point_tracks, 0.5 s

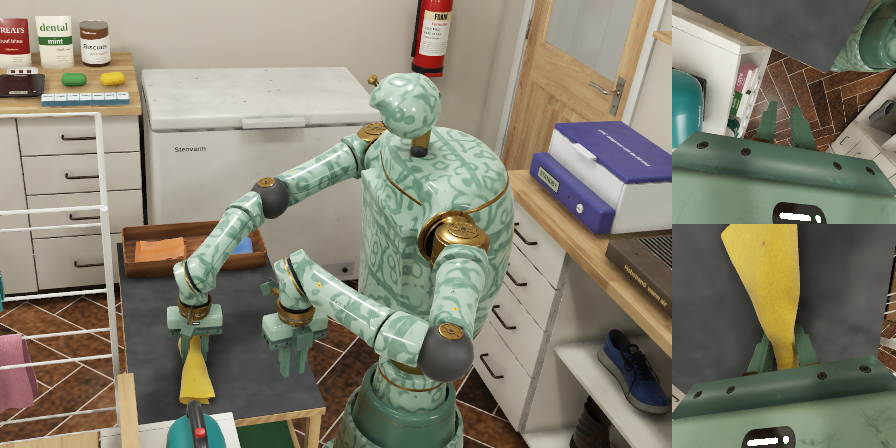R -306 285 1668, -10 86 50, -97 3 -24, 28. L -82 269 1450, -8 86 50, 90 -16 41, 20. Base. Camera 1132, 8 -86 -50
0: (193.8, 310.3, 1.609)
1: (204.7, 354.3, 1.674)
2: (182.1, 355.9, 1.663)
10: (294.7, 315.3, 1.389)
11: (301.1, 363.9, 1.458)
12: (281.6, 369.0, 1.441)
base: (0.000, 0.000, 0.000)

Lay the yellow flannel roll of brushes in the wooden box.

0: (194.9, 300.3, 1.601)
1: (204.8, 345.0, 1.666)
2: (184.3, 346.4, 1.656)
10: (294.8, 315.1, 1.389)
11: (301.2, 363.7, 1.458)
12: (281.6, 368.8, 1.441)
